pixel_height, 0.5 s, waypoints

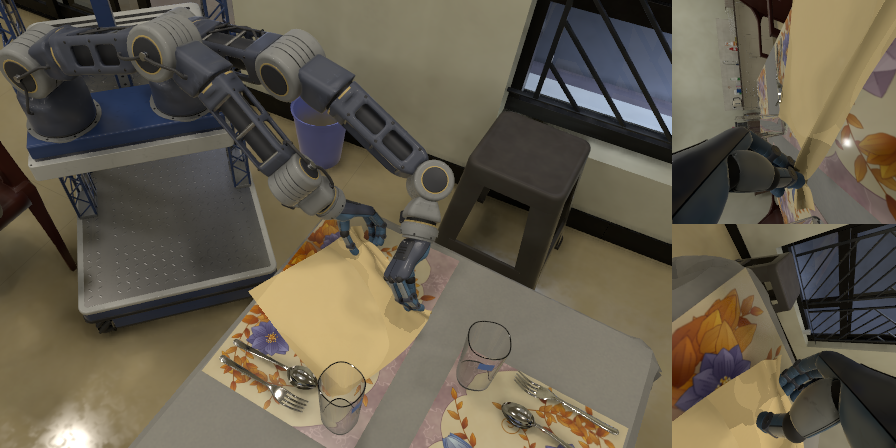R 73 911 698, 29 85 -44, 79 5 61, 32, tips 12 17 104, 17 62 106, 3 61 105, -11 62 102. L 150 873 537, 34 77 -54, 79 8 61, 0, tips 14 -34 106, 19 -43 106, 5 -37 104, -11 -38 102. Camera 937, 1 77 64, 100 -2 0

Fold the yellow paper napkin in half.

R362245022500500500489t500506500i500494500m500495500r500495500 L411303063t503467485i496518492m499504497r500499500
